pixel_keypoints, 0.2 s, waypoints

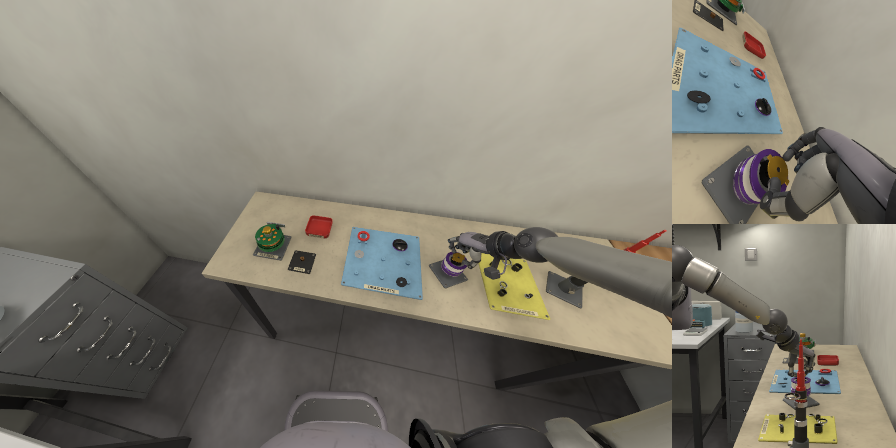R 343 94 628, 0 66 75, -43 -68 59, 16, tips 14 19 91, 14 58 92, 6 37 53, -9 36 47. Base. Camera 620, 0 -66 -75

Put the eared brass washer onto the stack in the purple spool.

R640511507623555514618546499t500506498i501492497m500500500r500500500 B500500500
